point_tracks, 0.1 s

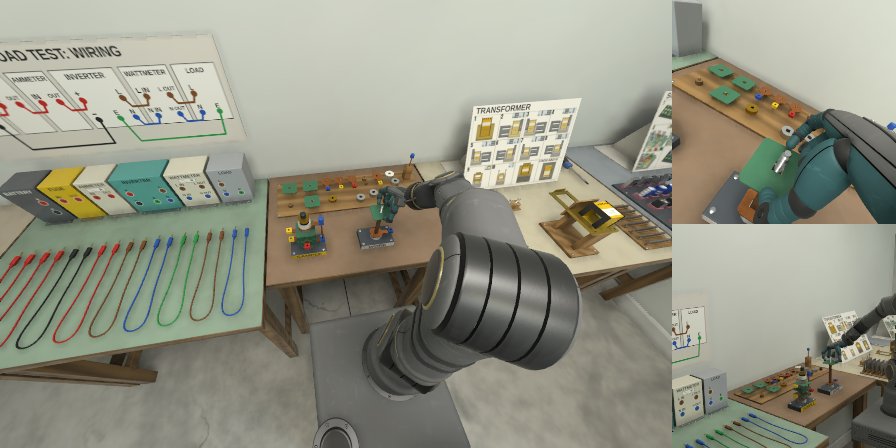R 128 -36 640, -39 61 69, -16 -78 61, 32, tips 13 9 94, 13 69 95, 5 38 53. Base. Head -10 52. Camera 614, 0 -62 -79
0: (405.2, 178.8, 0.557)
1: (382.4, 217.2, 0.624)
2: (377.4, 203.7, 0.656)
3: (0.013, 0.009, 0.094)
4: (0.013, 0.069, 0.095)
5: (0.005, 0.038, 0.053)
base: (0.000, 0.000, 0.000)
head: (-0.173, 0.909)

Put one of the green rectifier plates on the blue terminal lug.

0: (403.1, 185.3, 0.574)
1: (380.5, 220.0, 0.646)
2: (377.1, 210.5, 0.668)
3: (0.014, 0.013, 0.094)
4: (0.014, 0.065, 0.095)
